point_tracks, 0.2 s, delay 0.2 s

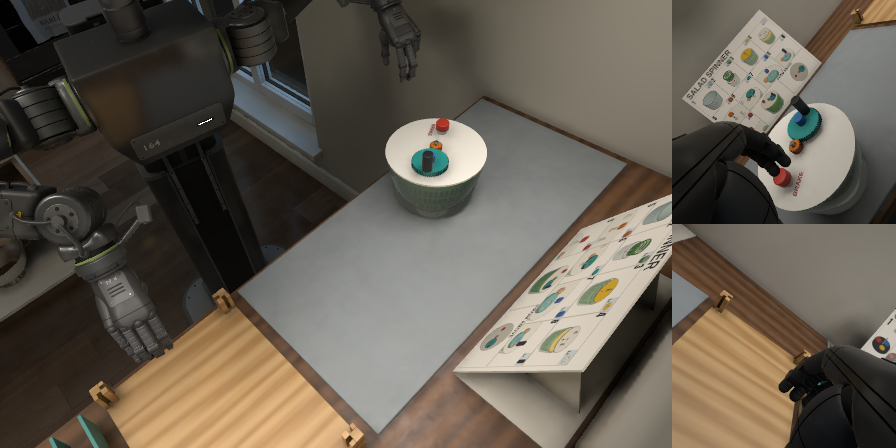R -266 153 702, 10 63 77, 53 62 -58, 59, tips 13 3 105, 18 75 106, 3 75 105, -10 76 102, -24 78 91. L 123 -320 972, 10 63 77, -47 -65 60, 59, tips 13 -3 105, 20 -75 106, 5 -75 105, -8 -33 56, -18 -33 50. Base. Camera 804, -10 -64 -77
0: (119.8, 282.6, 0.610)
1: (147.8, 307.0, 0.725)
2: (164.5, 346.8, 0.679)
3: (0.013, 0.003, 0.105)
4: (0.018, 0.075, 0.106)
5: (0.003, 0.075, 0.105)
6: (-0.010, 0.076, 0.102)
7: (-0.024, 0.078, 0.091)
10: (394.8, 10.0, 0.880)
11: (384.5, 58.7, 0.995)
12: (405.7, 76.3, 0.948)
13: (0.013, -0.003, 0.105)
14: (0.020, -0.075, 0.106)
15: (0.005, -0.075, 0.105)
16: (-0.008, -0.033, 0.056)
17: (-0.018, -0.033, 0.050)
base: (0.000, 0.000, 0.000)

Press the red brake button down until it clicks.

done
